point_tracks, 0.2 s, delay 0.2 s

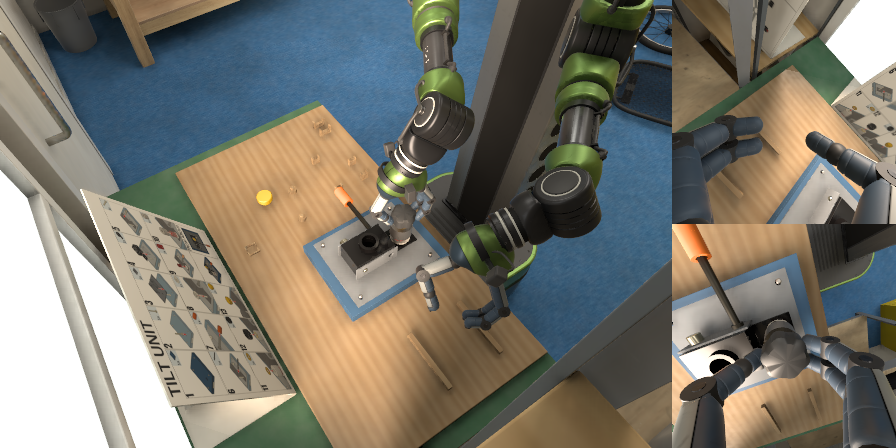R 130 -18 929, 13 54 83, 94 -33 7, 38, tips 0 -28 144, 12 26 146, -12 27 146. L 171 141 720, -34 87 35, -93 -36 -1, 40, tips 0 29 130, 12 -28 130, -12 -28 131. Base. Camera 886, -4 -55 -83
0: (400.7, 175.7, 0.829)
1: (388.0, 218.6, 0.927)
2: (415.5, 208.8, 0.931)
3: (0.000, -0.028, 0.144)
4: (0.012, 0.026, 0.146)
5: (-0.012, 0.027, 0.146)
10: (483.4, 248.1, 0.679)
11: (429.6, 309.0, 0.720)
12: (466.4, 323.0, 0.721)
13: (0.000, 0.029, 0.130)
14: (0.012, -0.028, 0.130)
15: (-0.012, -0.028, 0.131)
base: (0.000, 0.000, 0.000)

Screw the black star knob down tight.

0: (402.0, 171.5, 0.834)
1: (392.7, 209.0, 0.938)
2: (411.4, 218.3, 0.919)
3: (0.000, -0.002, 0.135)
4: (0.012, 0.006, 0.140)
5: (-0.012, 0.006, 0.140)
10: (483.6, 247.9, 0.679)
11: (429.8, 308.8, 0.720)
12: (466.5, 322.8, 0.721)
15: (-0.012, -0.028, 0.130)
